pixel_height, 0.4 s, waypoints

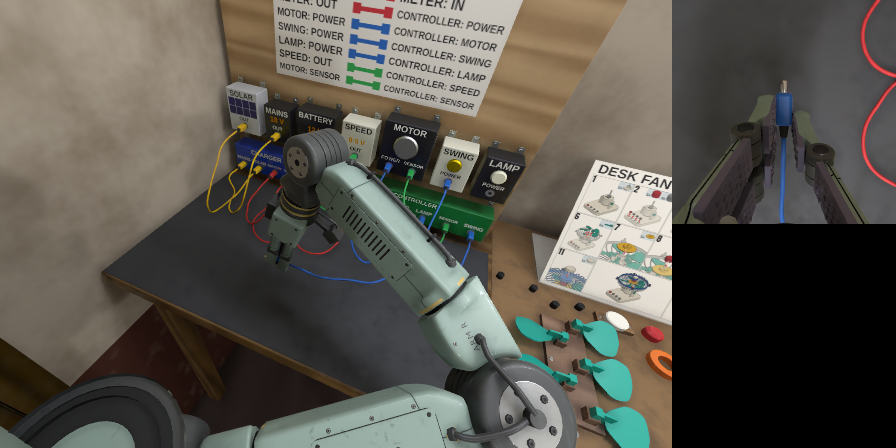R -72 451 387, -25 96 8, 33 0 95, 12. Base. Camera 523, 5 68 73, 100 -8 0

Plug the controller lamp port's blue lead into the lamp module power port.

R345255138499549500488 B500500500
